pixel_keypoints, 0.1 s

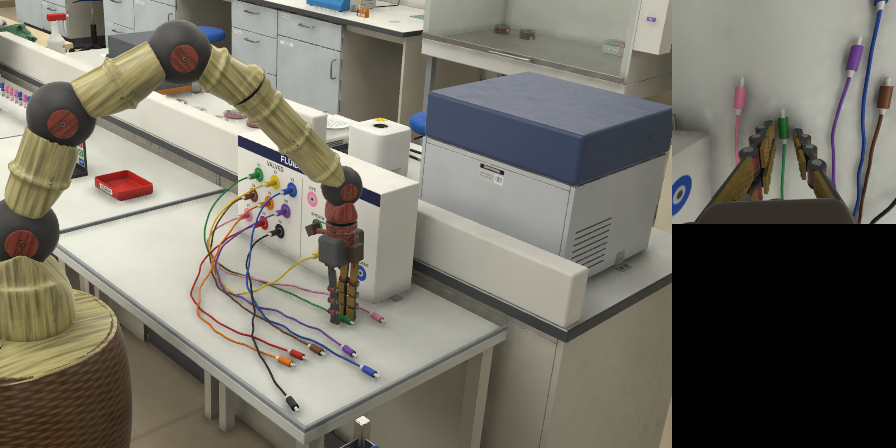R 10 184 1773, 0 93 37, -65 28 -71, 24. Base. Camera 889, 4 -92 -39

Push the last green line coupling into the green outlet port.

R504553500507628496500633505 B500500500
